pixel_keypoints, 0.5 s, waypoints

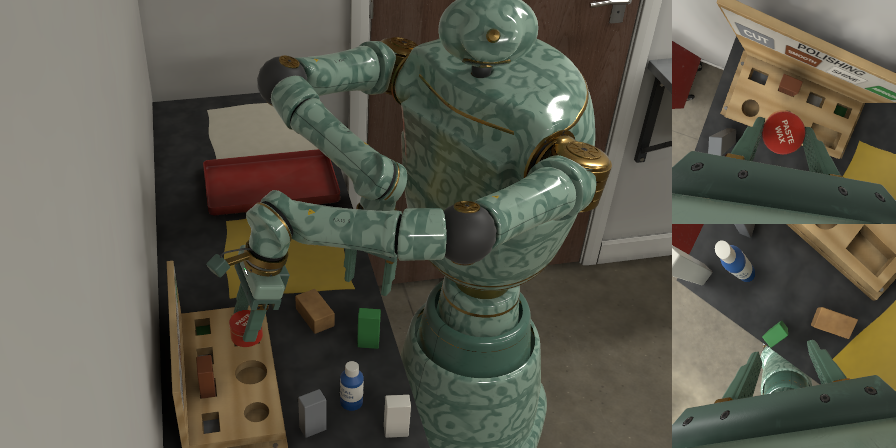R 58 103 1578, -8 85 52, -87 -31 38, 64. L -151 163 1456, -28 81 52, -33 -58 74, 53. Base. Camera 2047, 0 -78 -63

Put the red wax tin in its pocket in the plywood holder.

R537499500 L429605536410661536414702538 B500500500
